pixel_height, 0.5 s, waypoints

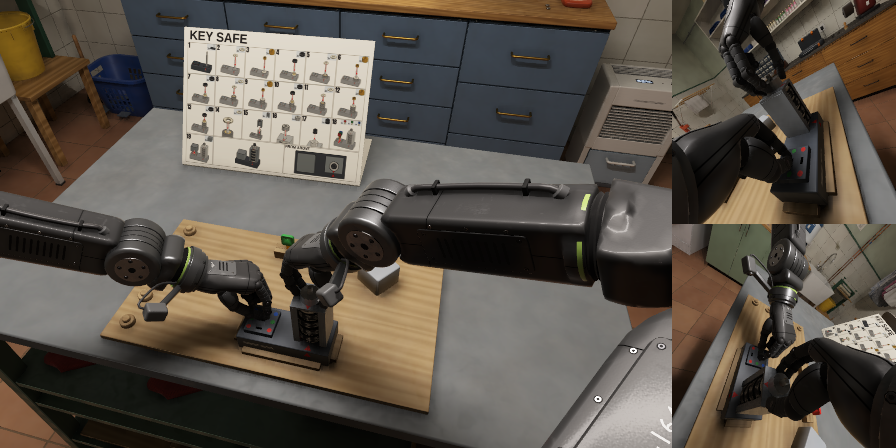R -36 496 388, 2 100 -1, -78 2 62, 31, tips 13 18 104, 20 61 105, 6 62 105, -8 34 52, -18 33 47. L -119 579 411, 30 95 -9, -93 27 -26, 0, tips 12 -40 101, 14 -47 105, 5 -37 58, -8 -34 51, -18 -34 46. Base. Camera 638, 0 69 73, 100 1 0

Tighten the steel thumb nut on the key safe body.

R310291142500375503499t500500500i500500500r500500503l500500502 L259317053499500501500t501501501i501507498m500500500r500499499l500500500 B500500500
